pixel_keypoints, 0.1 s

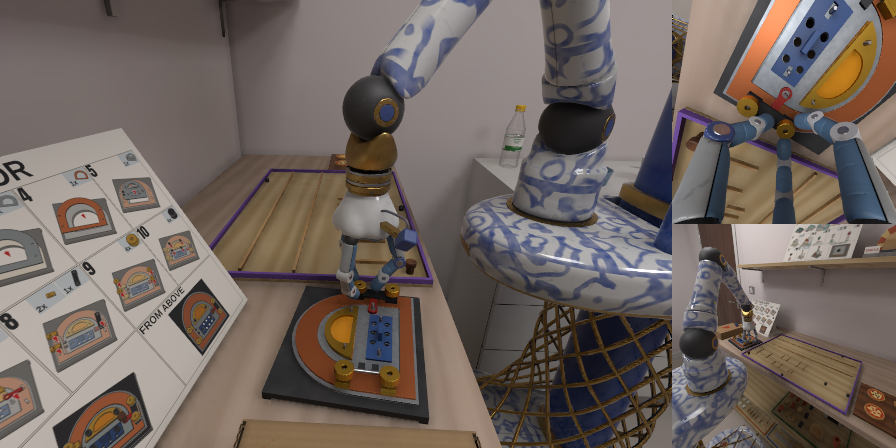R 38 88 528, -3 90 43, -100 -4 3, 27, tips 0 -22 146, 19 11 147, -18 11 146. Base. Camera 348, 1 -91 -42

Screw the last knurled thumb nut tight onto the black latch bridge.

R529476500537579520510591479t500500500i500500500m500500500 B500500500
